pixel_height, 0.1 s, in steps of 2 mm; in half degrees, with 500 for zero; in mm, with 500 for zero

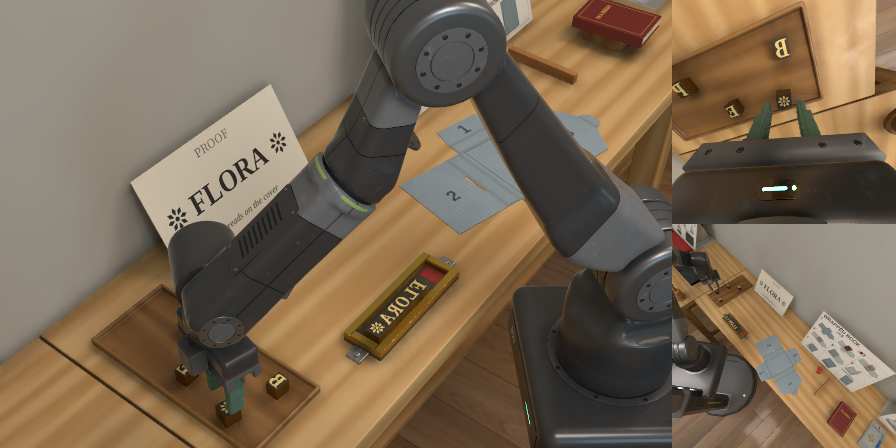R -147 950 716, 0 100 0, 60 0 -80, 34. Camera 1830, -1 68 73, 100 1 0

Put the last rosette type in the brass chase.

R226394435
